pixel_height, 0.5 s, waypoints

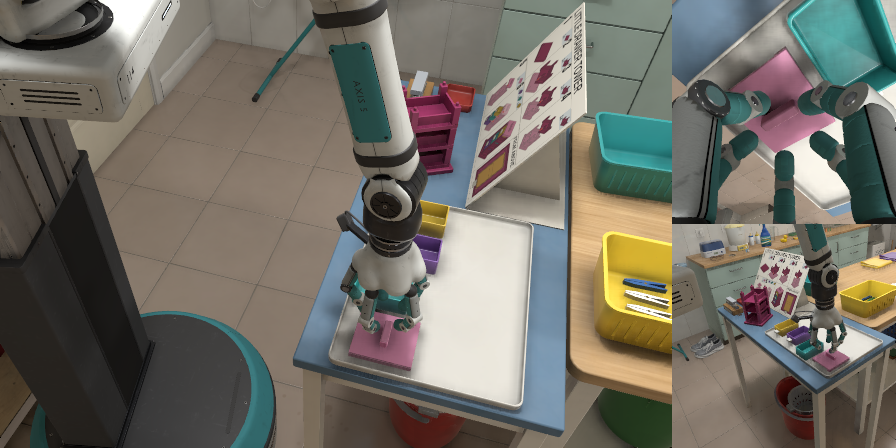R 100 759 562, 4 100 -2, 96 -4 -26, 46, tips 0 -31 147, 30 -9 147, 18 25 146, -18 25 146, -29 -10 147. Base. Camera 830, 2 71 70, 100 -3 0

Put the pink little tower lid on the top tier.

R383330031502501504501t500500500i500500500m500500500r500500500l500500500 B500500500
